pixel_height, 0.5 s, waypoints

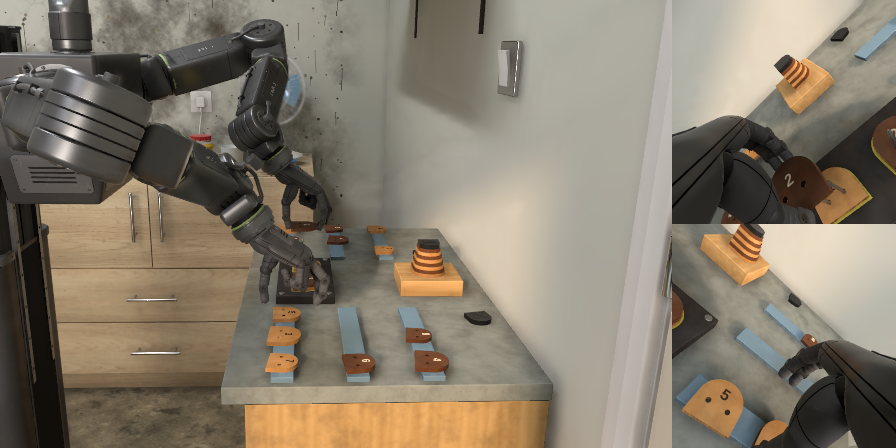R -62 365 895, 0 100 2, 100 0 2, 66, tips 12 0 104, 20 78 105, 5 79 105, -8 34 54, -18 34 49. L -53 325 1159, -1 100 2, -100 -1 -6, 44, tips 13 -9 105, 20 -66 105, 5 -66 106, -8 -35 47, -18 -35 43. Base. Camera 423, 0 27 96, 100 -2 0

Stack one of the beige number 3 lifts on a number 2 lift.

R283313045499502499499t500500500i500500500m500500500r500500501l500500500 L306231086500501500486t501487498i500505500m500507498r500501501l501502502 B500500500
